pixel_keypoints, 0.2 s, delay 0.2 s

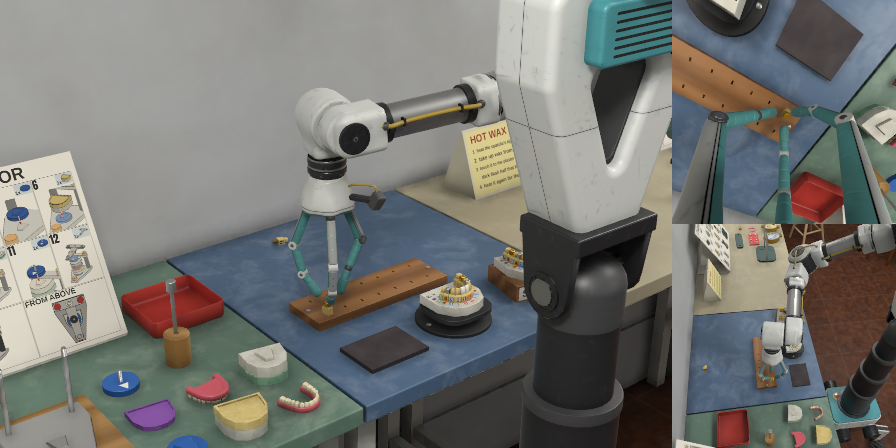R -10 107 1721, 1 91 42, -80 26 -54, 26, tips 0 -19 199, 16 10 199, -17 10 200. Base. Camera 869, -1 -91 -42

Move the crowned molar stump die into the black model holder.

R491502501505597502480610501t500499500i501501500m500500500 B500500500
